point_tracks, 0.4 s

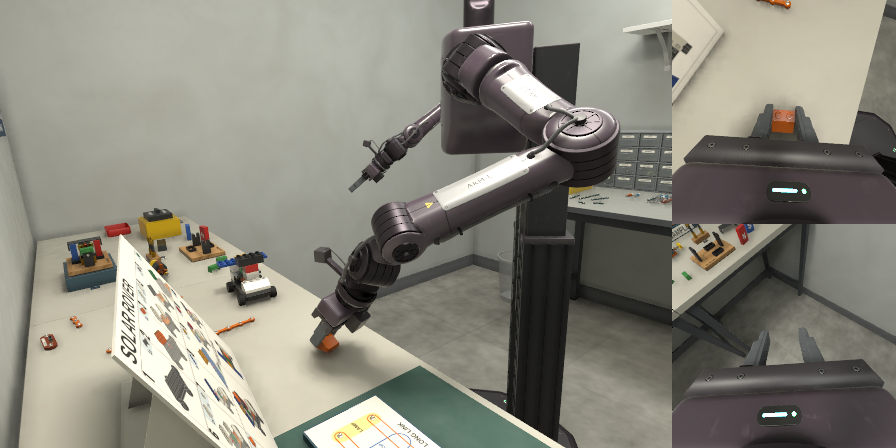R 66 -136 1578, -70 62 35, 24 -25 94, 42. L -23 211 806, -41 70 58, 65 -22 73, 30. Base. Camera 1233, -6 -97 -25
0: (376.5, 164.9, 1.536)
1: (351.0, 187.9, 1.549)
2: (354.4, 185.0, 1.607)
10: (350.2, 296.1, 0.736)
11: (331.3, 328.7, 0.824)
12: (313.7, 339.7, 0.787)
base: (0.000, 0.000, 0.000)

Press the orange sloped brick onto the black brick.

0: (376.5, 164.9, 1.536)
1: (351.0, 187.8, 1.549)
2: (354.4, 185.0, 1.607)
10: (333.1, 263.4, 0.753)
11: (313.2, 300.8, 0.833)
12: (305.6, 304.3, 0.819)
